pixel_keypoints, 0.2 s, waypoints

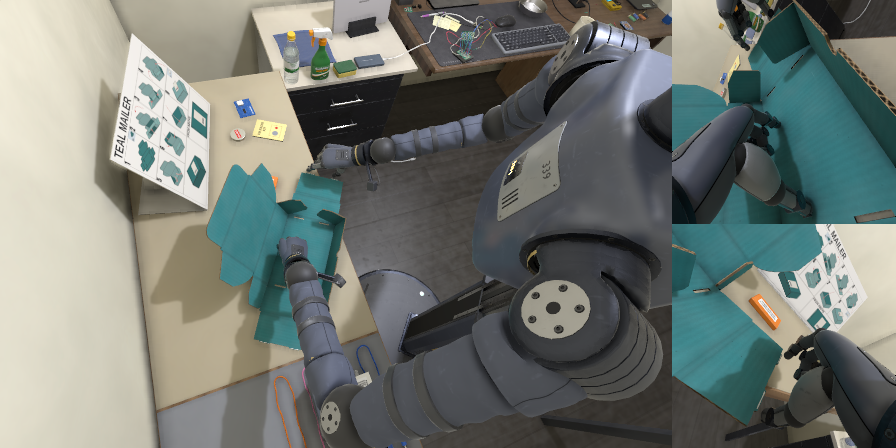R -44 -166 1070, -42 20 89, -91 -13 -40, 49, tips 15 3 124, 15 91 126, 6 44 75, -10 40 66, -22 39 60. L -129 102 955, -38 37 85, -8 90 -43, 73, tips 15 14 122, 15 -104 124, 6 -44 75, -10 -40 66, -21 -39 60. Base. Camera 1747, 12 -43 -90

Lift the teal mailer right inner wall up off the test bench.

R499401501492425499475420503t500500500m500500499r500500501l501500500 L467539520453578520456540515t504487503i505513503m500500501r500500500l501500500
